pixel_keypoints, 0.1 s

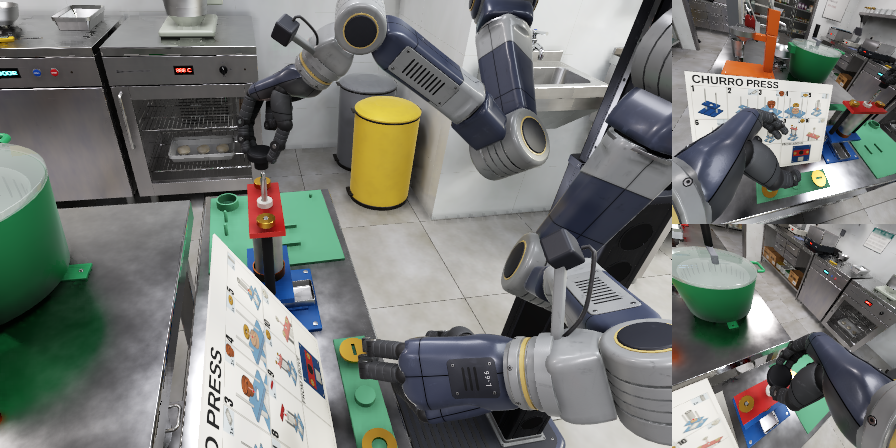R -116 -116 667, -25 91 33, -77 -39 50, 32, tips 15 22 124, 25 67 126, 6 69 125, -10 42 56, -22 41 51. L 76 135 487, -23 11 97, 96 -13 24, 59, tips 15 -9 124, 23 -84 125, 6 -84 125, -10 -41 66, -21 -39 60. Base. Camera 643, 4 -81 -59

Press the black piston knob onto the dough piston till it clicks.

R440268501433393507416381496t503534489i497483495m499483494r500500500l501499500 L619710500596667499535687501t500501500i500500500m500499500r500500500l500500500 B500500500
